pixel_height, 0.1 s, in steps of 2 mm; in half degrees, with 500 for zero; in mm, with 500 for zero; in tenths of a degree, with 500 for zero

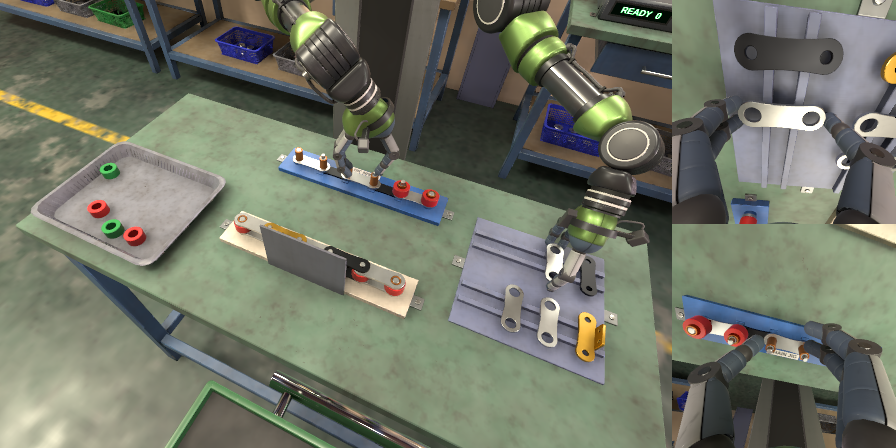R 65 492 535, 1 100 0, -100 1 8, 44, tips 0 -31 145, 12 30 147, -12 30 147. L 429 575 371, 1 100 2, -41 2 -91, 87, tips 0 52 146, 12 -52 147, -12 -53 147. Base. Camera 1439, 2 78 62, 100 -2 0

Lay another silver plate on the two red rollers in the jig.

R329172472500513501500t500500500i500500500m500500500 L547257433500509500486t500490501i500508501m500509501 B500500500
